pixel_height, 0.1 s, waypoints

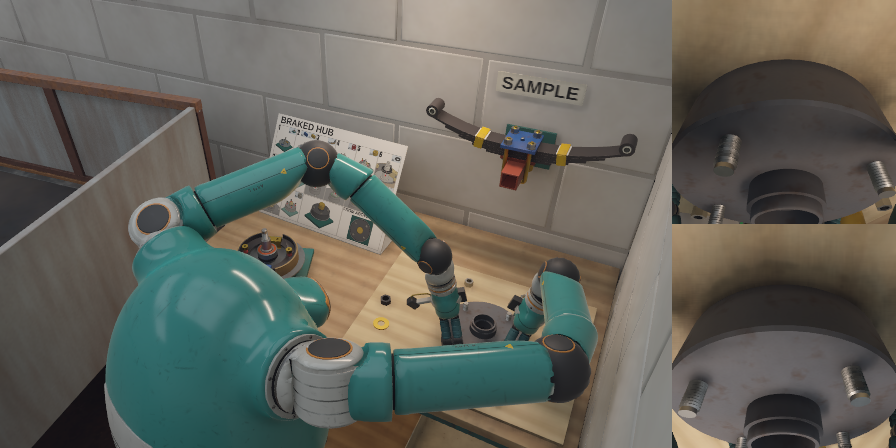R 338 969 824, -24 96 14, -46 2 -89, 126, tips 0 -86 139, 12 85 140, -12 86 140. L 232 968 856, 28 96 -1, 13 -3 99, 126, tips 0 86 139, 12 -85 140, -12 -85 140. Base. Camera 1010, -2 61 79, 100 4 0

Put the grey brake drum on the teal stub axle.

R505341041500499499500t500512507i500487507m500488507 L457332042500499500500t500487507i500513507m500513507 B500500500
